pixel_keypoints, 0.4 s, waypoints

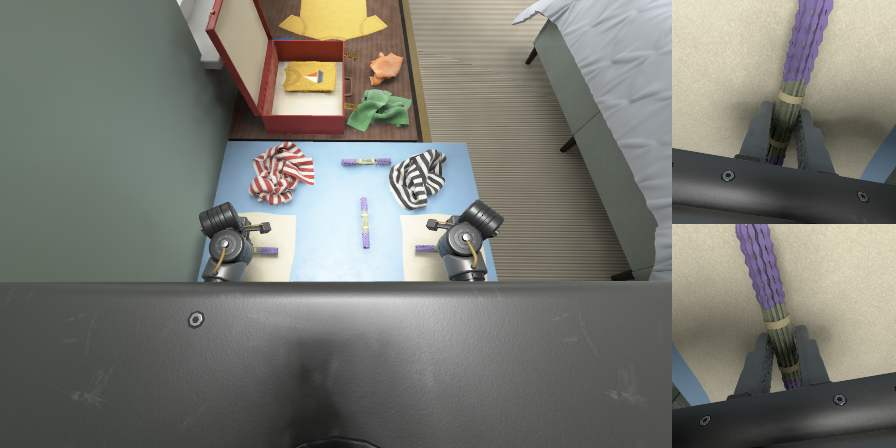R 328 75 818, 0 40 91, 4 -91 40, 23. L -265 78 828, 0 41 91, -4 91 -41, 23. Base. Head 0 66. Camera 1617, 0 -41 -91

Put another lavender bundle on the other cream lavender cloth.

R622519526607549525605532520 L400518519412547519414532514 B500500500
